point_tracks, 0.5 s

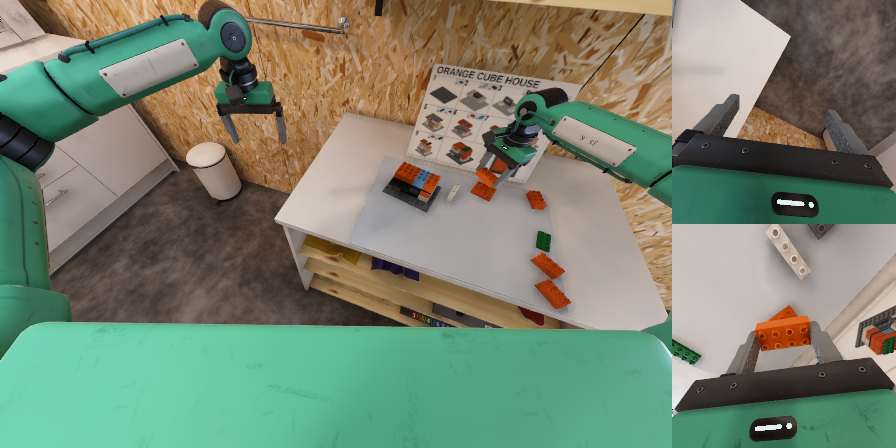R 470 -151 687, 1 57 82, -38 -76 53, 63. L -192 -216 560, 0 57 82, -100 -1 1, 110. Base. Camera 574, 0 -57 -82
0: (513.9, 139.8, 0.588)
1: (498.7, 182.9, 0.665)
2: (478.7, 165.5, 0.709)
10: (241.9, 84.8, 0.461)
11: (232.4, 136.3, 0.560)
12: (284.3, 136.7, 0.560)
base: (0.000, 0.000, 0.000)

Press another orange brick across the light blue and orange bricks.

0: (467.3, 130.3, 0.576)
1: (459.6, 172.1, 0.660)
2: (437.2, 161.0, 0.689)
10: (241.8, 84.8, 0.461)
11: (232.4, 136.3, 0.560)
12: (284.2, 136.6, 0.559)
